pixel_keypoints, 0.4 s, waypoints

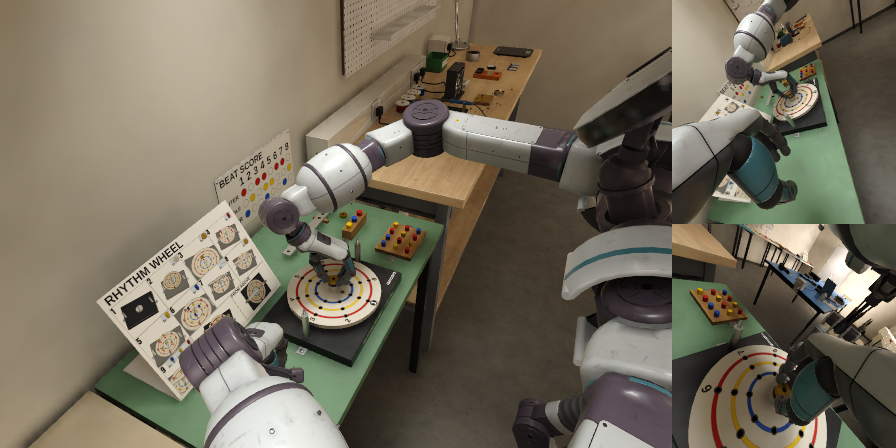R -10 144 1185, 4 80 60, 100 0 -7, 17, tips 22 41 152, 34 79 154, 8 77 154. L -120 286 812, 2 80 60, -5 60 -80, 42, tips 22 -27 153, 34 -89 154, 9 -89 154. Base. Camera 923, -4 -80 -60

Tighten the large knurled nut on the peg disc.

R493526502492574505498579497t502522492i498487496m500488495 L426667500t500500500i500500500m500499500 B500500500
